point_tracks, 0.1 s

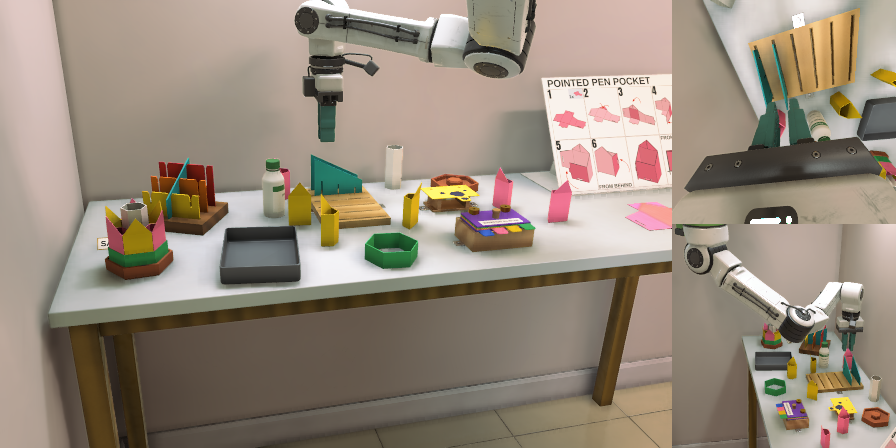R -19 -181 1243, -1 93 37, 17 37 -91, 17. Base. Camera 443, 1 -93 -38
0: (325.8, 72.5, 1.198)
1: (324.0, 131.1, 1.260)
2: (326.9, 135.5, 1.226)
base: (0.000, 0.000, 0.000)

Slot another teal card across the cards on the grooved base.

0: (330.4, 87.0, 1.212)
1: (327.8, 144.3, 1.273)
2: (332.0, 148.9, 1.240)
